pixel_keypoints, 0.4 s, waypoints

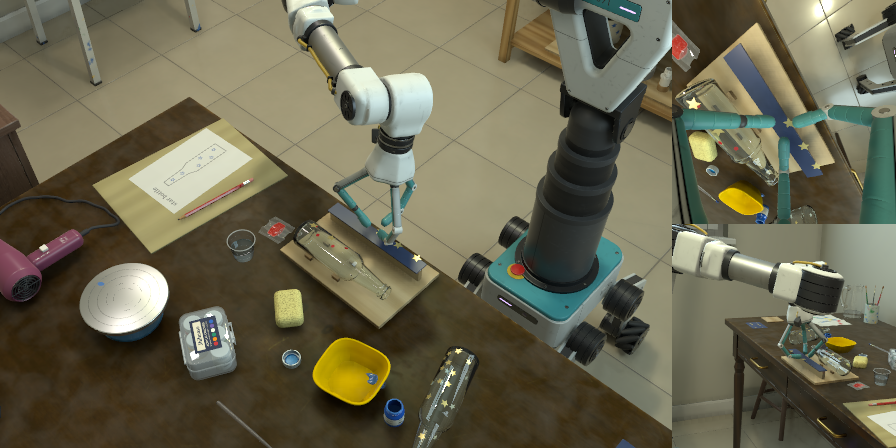R 72 25 1400, -12 77 62, 96 26 -13, 25, tips 0 -19 168, 16 9 167, -17 10 168. Camera 1087, -3 -67 -74

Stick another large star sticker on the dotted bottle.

R552447508528519508555529508t500498500i500500500m500500500
